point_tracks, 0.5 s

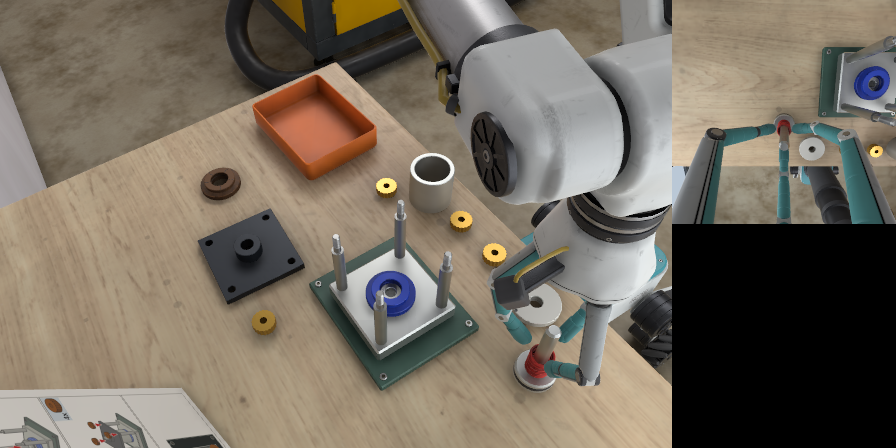R 202 115 550, 8 61 79, -2 -79 61, 29, tips 0 -21 199, 18 10 199, -18 10 199. Camera 594, -8 -61 -79
0: (578.8, 275.7, 0.455)
1: (552.8, 367.5, 0.535)
2: (540.4, 320.7, 0.565)
3: (0.000, -0.021, 0.199)
4: (0.018, 0.010, 0.199)
5: (-0.018, 0.010, 0.199)

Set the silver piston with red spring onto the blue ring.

0: (578.2, 276.0, 0.456)
1: (552.1, 367.1, 0.536)
2: (540.0, 321.5, 0.565)
3: (0.000, -0.019, 0.200)
4: (0.015, 0.009, 0.199)
5: (-0.015, 0.009, 0.200)
